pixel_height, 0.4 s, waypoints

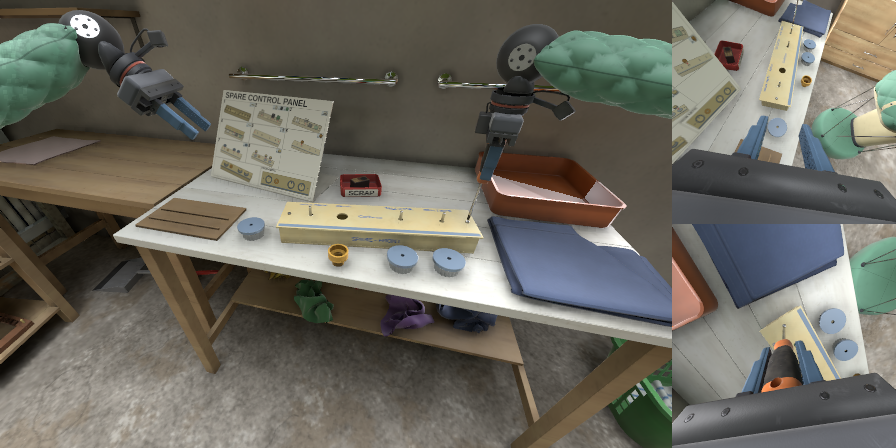R 322 247 537, 0 100 0, -40 0 -92, 33. L -287 167 570, 70 71 -6, -9 0 -100, 44. Base. Camera 439, 0 59 81, 100 0 0

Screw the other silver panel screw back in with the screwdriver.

R485169192500397500467 L196127272 B500500500
